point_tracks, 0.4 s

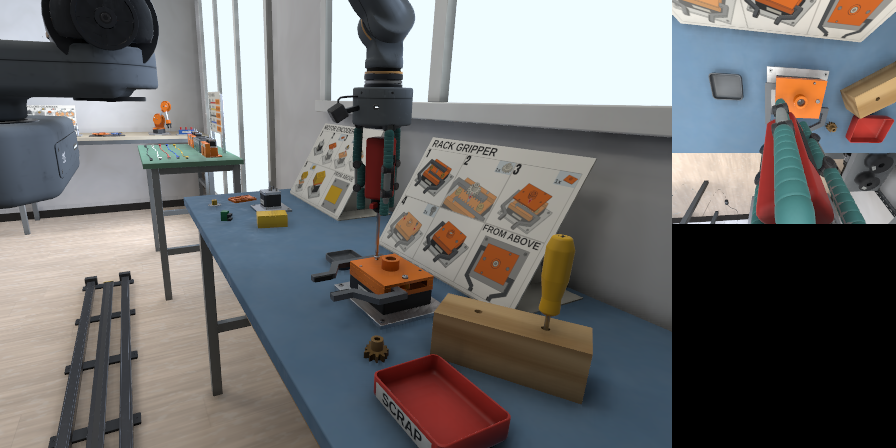R 77 -38 749, -1 95 30, 96 10 -28, 48. Base. Camera 1199, 2 -96 -29
0: (380.1, 134.3, 0.713)
1: (359.0, 200.2, 0.758)
2: (396.1, 203.3, 0.739)
base: (0.000, 0.000, 0.000)

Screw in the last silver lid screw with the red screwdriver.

0: (379.4, 140.0, 0.716)
1: (362.3, 205.6, 0.760)
2: (391.5, 208.2, 0.745)
